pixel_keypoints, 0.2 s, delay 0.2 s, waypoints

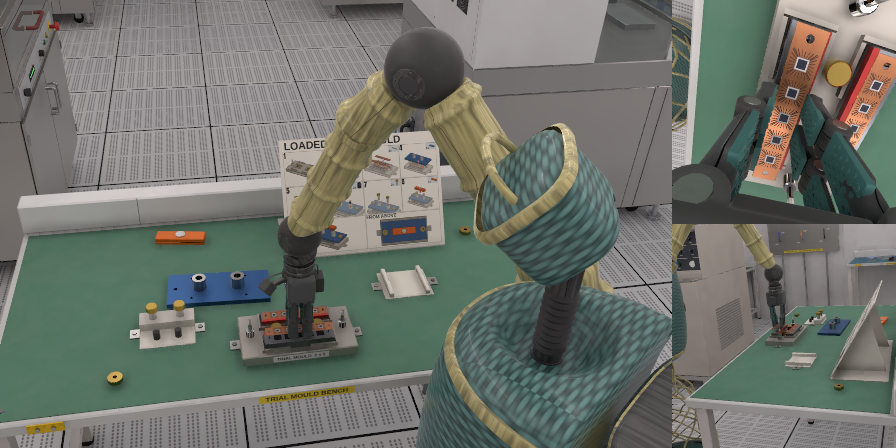R -78 212 1551, -3 83 56, -18 -56 81, 24. Base. Camera 1122, 3 -83 -56

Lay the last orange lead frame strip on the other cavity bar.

R463582501464656502461640499 B500500501
